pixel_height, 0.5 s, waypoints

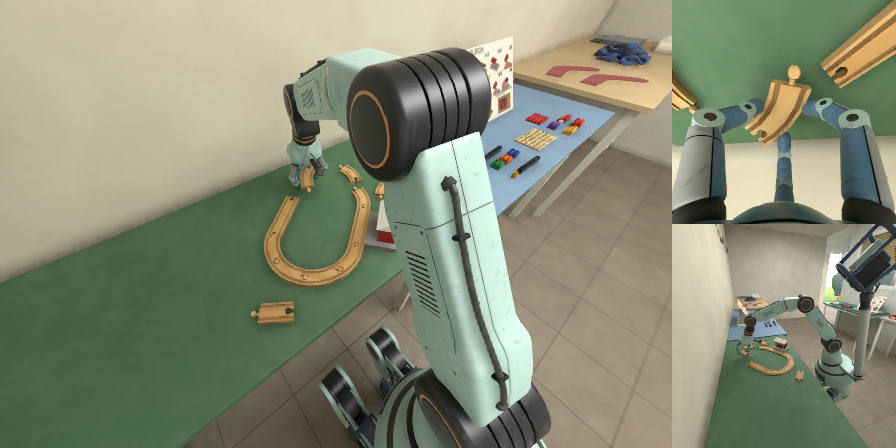R -99 450 589, -12 96 25, -99 -12 -1, 47, tips 0 -34 147, 26 16 146, -26 16 146. Base. Camera 504, 0 76 65, 100 0 0

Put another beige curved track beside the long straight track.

R296179040472564497485t500506498i498495499m500497500 B500500500
